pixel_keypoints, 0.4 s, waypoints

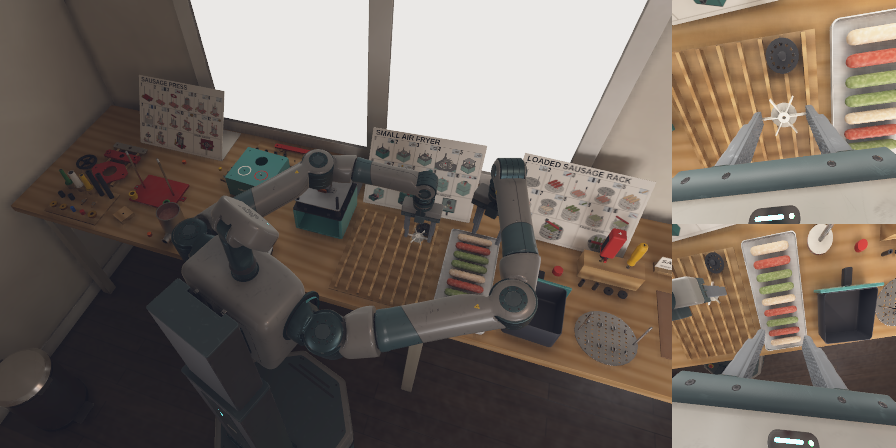R 444 30 1399, 4 62 78, 79 46 -40, 62. L 289 40 1676, 4 62 78, 94 23 -23, 71. Base. Camera 1446, -4 -62 -78

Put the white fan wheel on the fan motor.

R658474500 L545430481555470483533463481
